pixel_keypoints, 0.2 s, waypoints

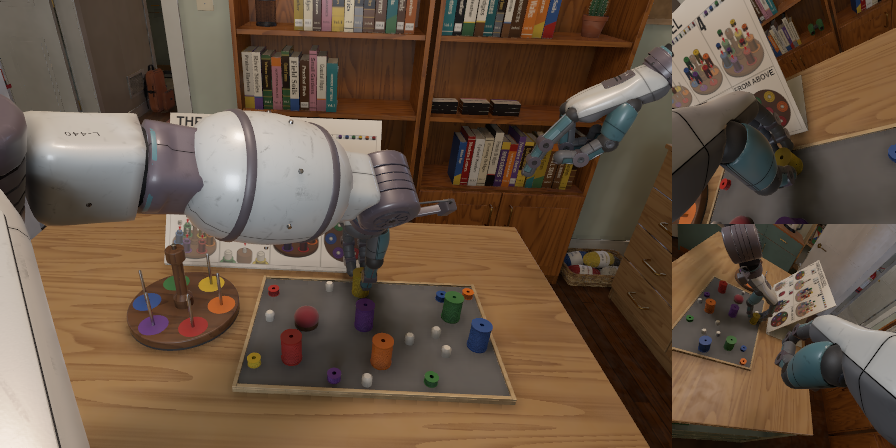R 392 -85 720, -3 86 51, -95 -18 25, 0, tips 44 96 117, 40 136 150, 8 50 80. L 47 87 798, -2 86 51, 27 49 -83, 23, tips 22 -37 153, 34 -79 154, 9 -80 154. Camera 530, 3 -86 -50

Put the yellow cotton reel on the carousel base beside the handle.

R765309500t500500500i500500500m500499500 L528471489527567498521554483t501489497i499506498m500506498
